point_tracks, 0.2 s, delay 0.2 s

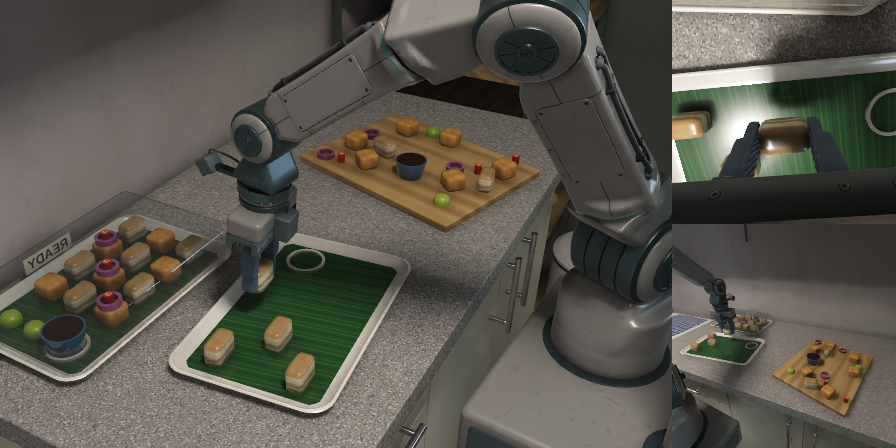R -106 67 1042, -11 81 58, 39 -50 77, 43. Camera 682, 0 -85 -53
0: (262.5, 199.6, 0.972)
1: (247.1, 284.5, 1.018)
2: (268.7, 259.4, 1.066)

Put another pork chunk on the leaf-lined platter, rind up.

0: (261.3, 221.4, 0.994)
1: (246.6, 303.3, 1.040)
2: (267.1, 278.4, 1.087)
